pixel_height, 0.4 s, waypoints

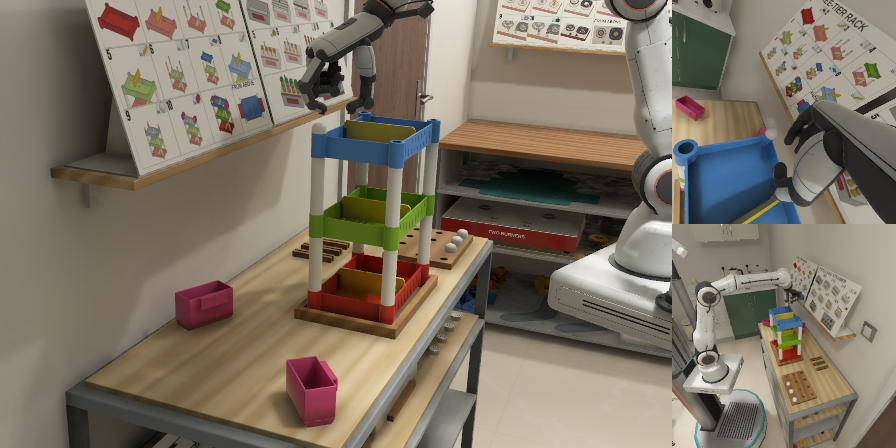R 8 263 1451, -4 100 -2, -92 -5 -39, 22, tips 24 36 155, 24 97 157, 9 62 102, -14 58 89, -31 56 80. Base. Camera 667, 1 31 95, 100 -3 0

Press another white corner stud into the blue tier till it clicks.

R364107405500500499501t500501500i500500500m500499503r500499504l500500504 B500500500
